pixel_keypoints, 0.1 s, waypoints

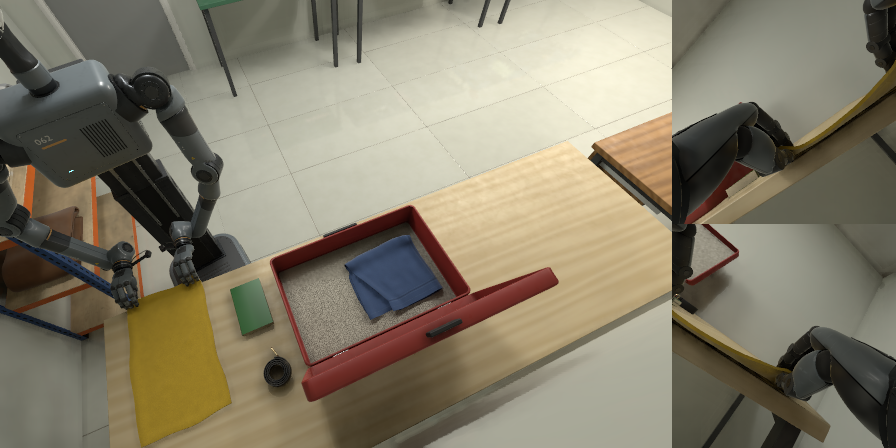R -727 285 1211, 35 93 7, 19 0 -98, 0, tips 17 43 121, 24 56 124, 6 56 123, -13 51 121. L -549 213 1252, 36 93 8, -20 -1 98, 0, tips 18 -40 123, 24 -56 125, 6 -55 124, -13 -49 121. Base. Camera 1172, -4 -53 -85

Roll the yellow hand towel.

R286570500t504525487i499482492m500493497r500500500 L341539499354583500353584500t503470485i498520491m500510495r500500500 B501500500
